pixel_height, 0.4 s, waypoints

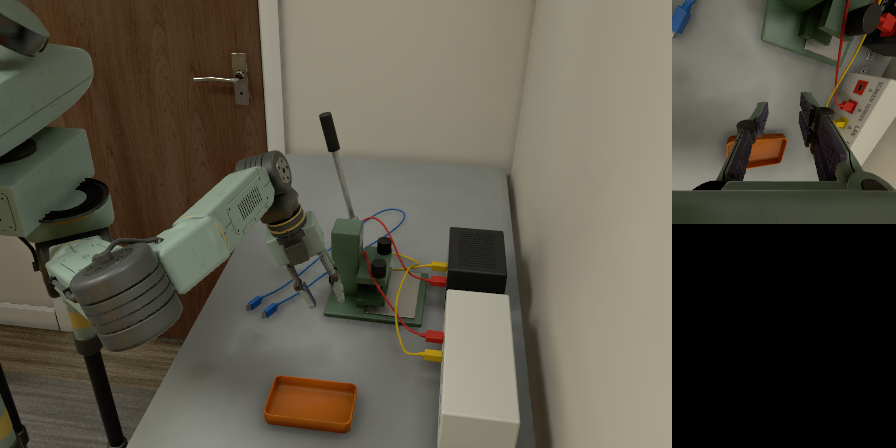R -26 696 930, 36 93 1, 93 -36 6, 40. Base. Camera 815, 0 51 86, 100 1 0

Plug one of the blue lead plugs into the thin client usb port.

R291270104499557484500 B500500500
